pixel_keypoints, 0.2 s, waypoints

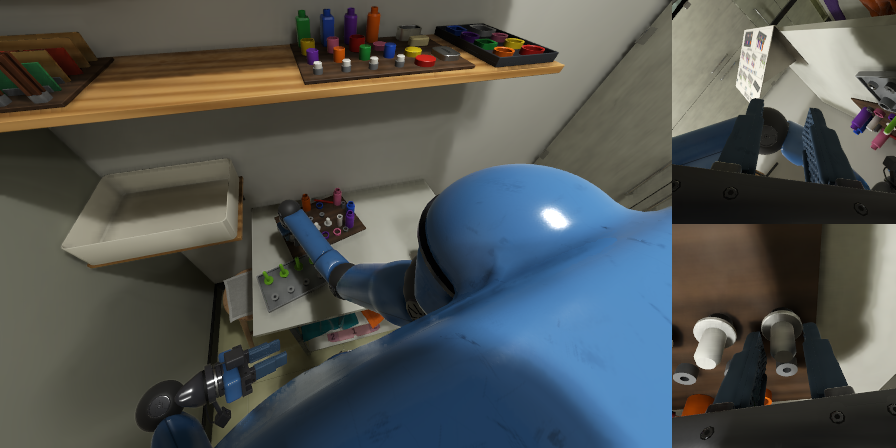R -192 46 965, -15 41 90, -83 44 -34, 34. L -139 310 540, 83 -12 55, -56 -22 80, 36. Base. Head -38 52. Camera 1638, 0 -61 -79

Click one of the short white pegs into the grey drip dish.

R454498504460511503449520503 L387726500 B500500500
